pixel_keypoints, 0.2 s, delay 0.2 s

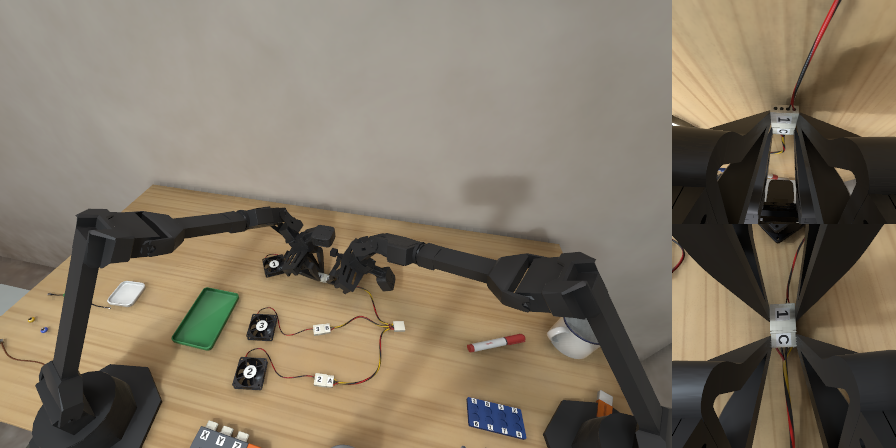R -11 145 806, -53 50 68, 30 -65 70, 22. L -43 135 811, 48 75 46, 32 -63 70, 23. Camera 674, 0 -74 -68

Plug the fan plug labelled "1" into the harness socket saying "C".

R521551498494588502497573495 L460526499486567495481582502
